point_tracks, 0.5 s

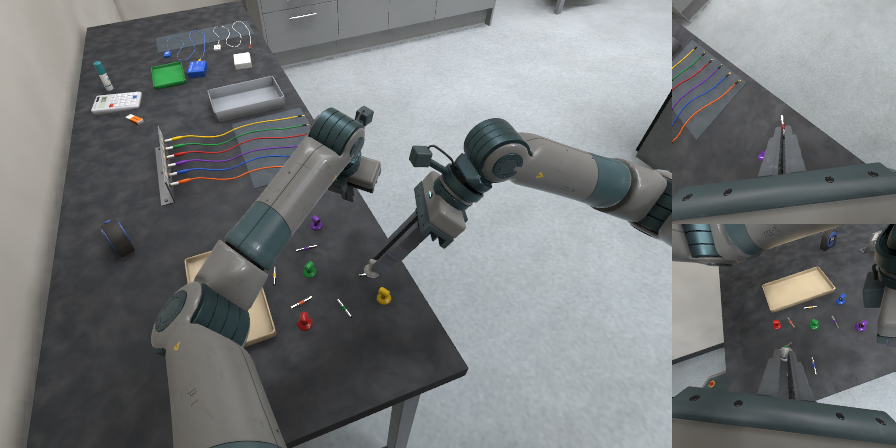R 78 66 698, -56 65 51, 8 -57 82, 13. L 29 -65 875, 11 27 96, 93 32 -19, 5. Camera 682, -5 -68 -73
0: (427.6, 215.2, 0.637)
1: (380.3, 267.6, 0.684)
2: (380.1, 255.3, 0.711)
10: (343.5, 171.1, 0.760)
11: (353.7, 194.8, 0.873)
12: (342.9, 191.3, 0.878)

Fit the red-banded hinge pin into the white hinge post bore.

0: (426.0, 214.1, 0.637)
1: (378.7, 264.0, 0.690)
2: (378.6, 256.5, 0.707)
10: (328.0, 183.2, 0.697)
11: (343.9, 209.3, 0.806)
12: (336.9, 203.0, 0.813)
